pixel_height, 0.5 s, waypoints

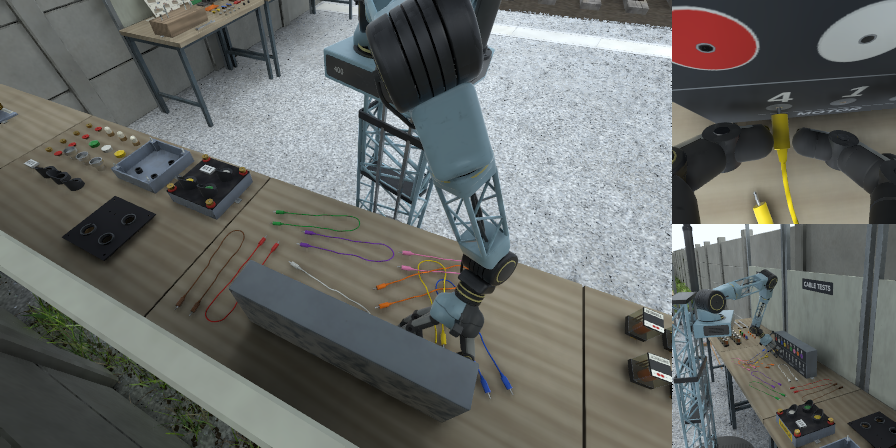R 212 790 211, -37 79 -49, -82 -3 57, 14, tips 0 -20 158, 30 98 175, 0 17 161, -30 96 175. Camera 855, -2 78 62, 100 3 0

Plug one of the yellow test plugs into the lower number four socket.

R432351057500499500494t500505500i500527482m500495499r500528482
